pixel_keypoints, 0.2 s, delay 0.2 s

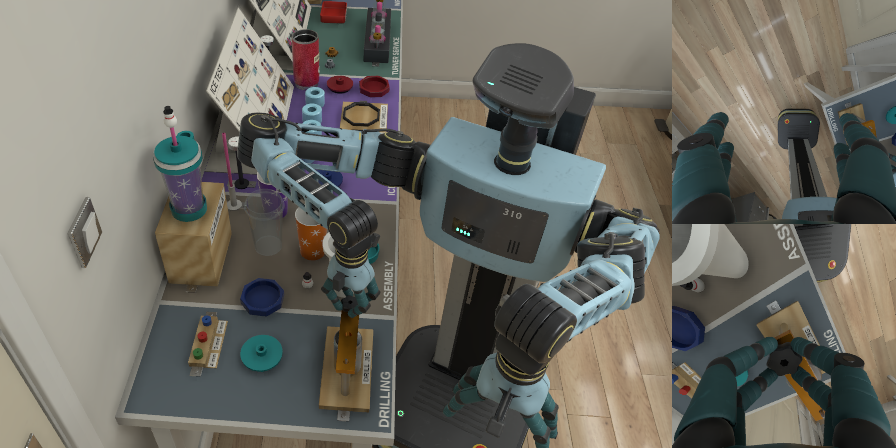R 28 155 1315, 0 70 71, 84 39 -38, 13, tips 19 -14 130, 19 15 130, -19 16 130, -19 -14 130. L 223 265 899, 0 70 71, -88 -34 34, 112, tips 19 66 131, 19 -66 131, -19 -66 131, -19 66 131. Base. Camera 1192, 0 -70 -71

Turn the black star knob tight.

R514554500500610499526619501t500490501i500510501m500509501r500490501 L679718500 B500500500
